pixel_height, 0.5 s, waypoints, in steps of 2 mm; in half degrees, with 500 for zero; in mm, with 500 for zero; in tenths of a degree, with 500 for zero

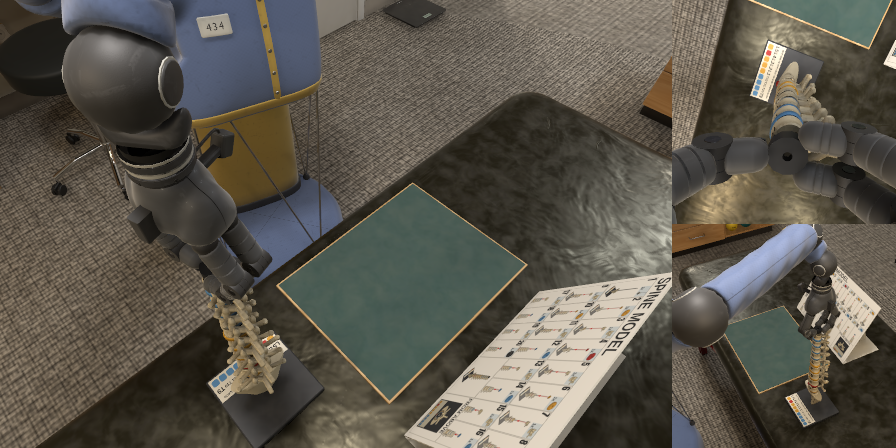R -158 458 284, -1 100 0, 86 1 -51, 17, tips 0 -21 158, 15 19 159, -15 18 159. Base. Camera 1551, -2 79 61, 100 3 0

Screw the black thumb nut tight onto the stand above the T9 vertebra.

R213270545500607501485t500508497i500495499m500496499 B500500500
